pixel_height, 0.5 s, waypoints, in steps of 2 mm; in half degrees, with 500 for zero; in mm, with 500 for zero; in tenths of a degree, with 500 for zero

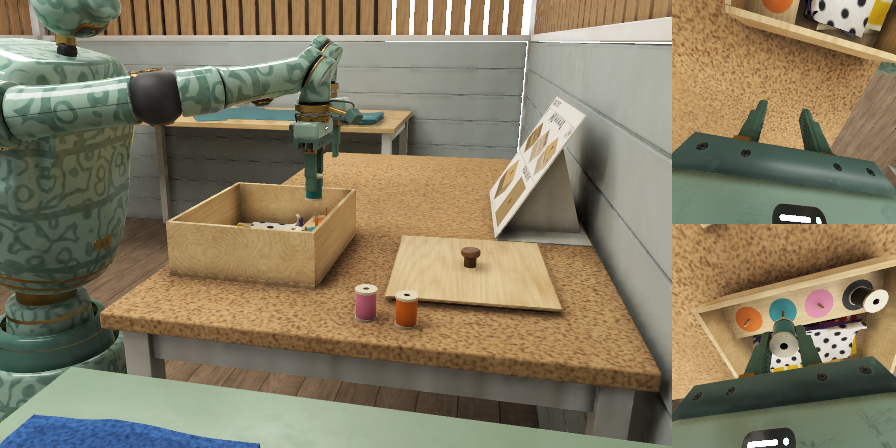R -42 263 1153, 0 100 -1, -24 -1 -97, 33. L -29 240 1374, 0 100 0, -97 0 24, 46. Base. Camera 1202, 0 29 96, 100 0 0

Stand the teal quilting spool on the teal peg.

R314194457500500499496 L322150481
